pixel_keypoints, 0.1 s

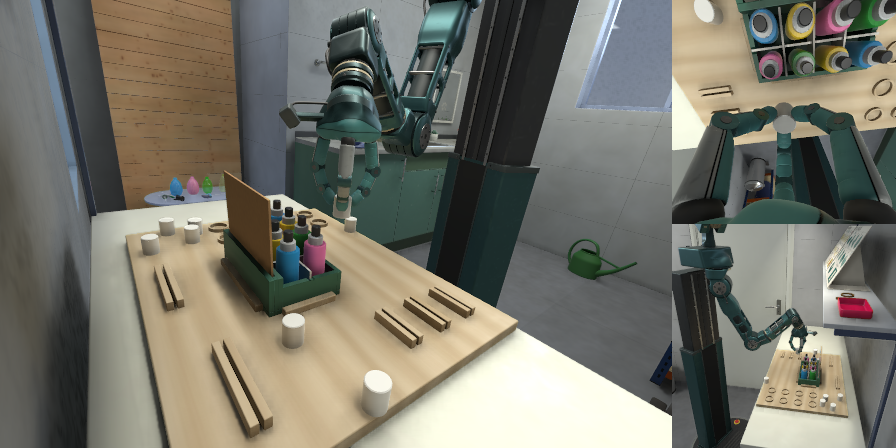R 10 -40 490, -8 92 38, 3 -38 92, 22, tips 0 -18 151, 16 9 152, -18 10 152. Base. Camera 1158, 8 -93 -35

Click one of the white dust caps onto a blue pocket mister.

R486325416480460436483452412t500517491i477487486m523486486
